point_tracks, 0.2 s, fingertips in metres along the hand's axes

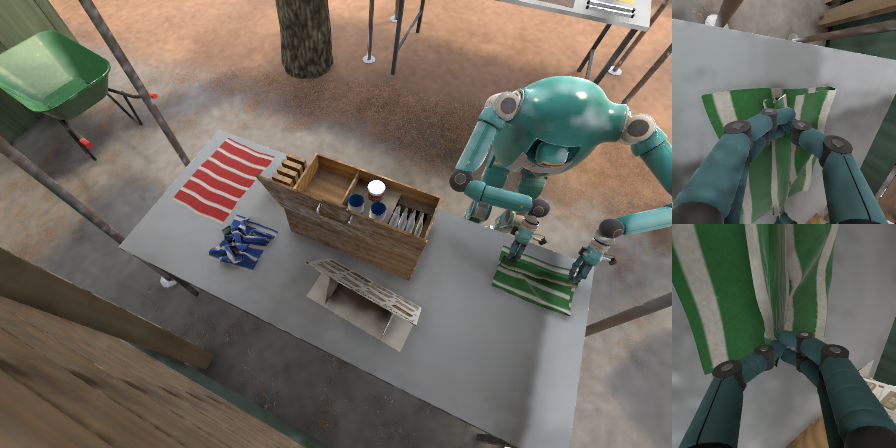R 709 139 1424, -21 85 48, -37 39 -84, 0, tips 0 -7 144, 12 3 145, -12 3 146. L 937 213 1371, -21 84 49, -38 40 -84, 0, tips 0 5 145, 12 4 143, -12 -6 148. Base. Camera 1382, -3 -49 -87
0: (523.3, 232.7, 1.366)
1: (509.2, 256.1, 1.433)
2: (509.5, 258.4, 1.416)
3 thumb: (0.000, -0.007, 0.144)
4 index: (0.012, 0.003, 0.145)
5 middle: (-0.012, 0.003, 0.146)
10: (592.0, 252.9, 1.311)
11: (574.9, 278.8, 1.362)
12: (573.9, 276.1, 1.379)
13 thumb: (0.000, 0.005, 0.145)
14 index: (0.012, 0.004, 0.143)
15 middle: (-0.012, -0.006, 0.148)
base: (0.000, 0.000, 0.000)

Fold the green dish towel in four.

0: (523.2, 230.4, 1.386)
1: (509.2, 255.0, 1.443)
2: (509.7, 256.9, 1.425)
3 thumb: (0.000, 0.019, 0.128)
4 index: (0.012, -0.017, 0.134)
5 middle: (-0.012, -0.018, 0.134)
10: (590.5, 249.7, 1.332)
11: (574.5, 276.7, 1.371)
12: (573.2, 274.5, 1.389)
13 thumb: (0.000, -0.023, 0.126)
14 index: (0.012, 0.017, 0.134)
15 middle: (-0.012, 0.020, 0.133)
